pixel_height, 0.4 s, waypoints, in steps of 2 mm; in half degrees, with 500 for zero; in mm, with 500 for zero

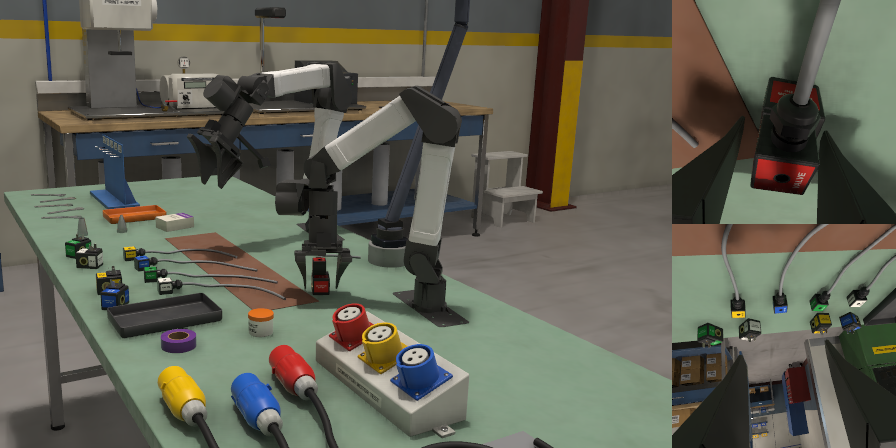R -281 350 1709, -45 77 -46, 70 -1 -72, 64. L -19 509 1455, 1 98 -18, 100 1 6, 62. Camera 1381, 1 25 97, 100 -2 0

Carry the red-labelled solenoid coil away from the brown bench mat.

R213181515 L319282436500500500464
